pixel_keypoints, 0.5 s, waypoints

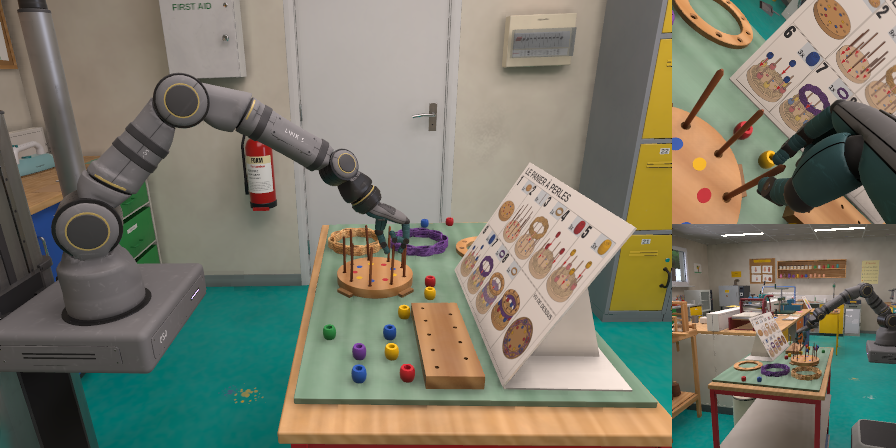R 124 53 972, 7 93 36, 100 -5 -8, 7, tips 12 25 104, 13 53 105, 6 37 61. Base. Camera 495, -3 -94 -33

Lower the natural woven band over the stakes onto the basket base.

R555430487549512488565511488t500500500i500500500m500500500 B500500500
